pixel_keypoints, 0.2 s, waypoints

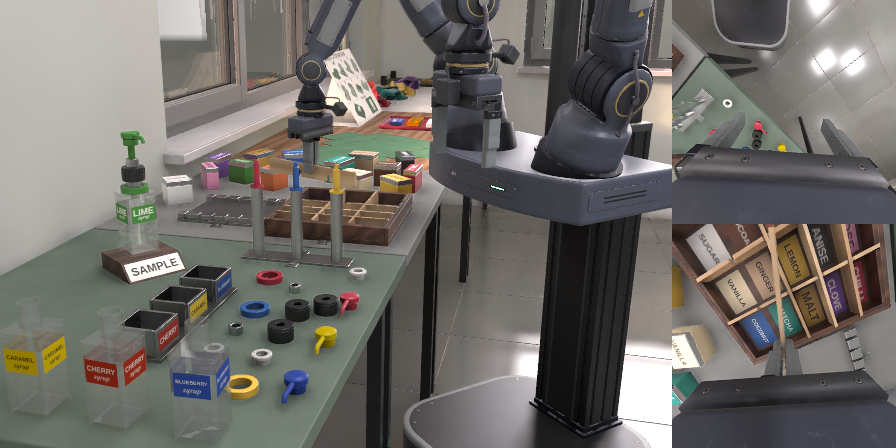R -58 -130 1739, -1 96 29, -59 23 -77, 4. L 195 -110 1161, 0 96 29, 49 26 -84, 110. Base. Camera 495, 0 -96 -29

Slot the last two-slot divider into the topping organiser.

R500341500501417498499420500 L629274500653404500600381500
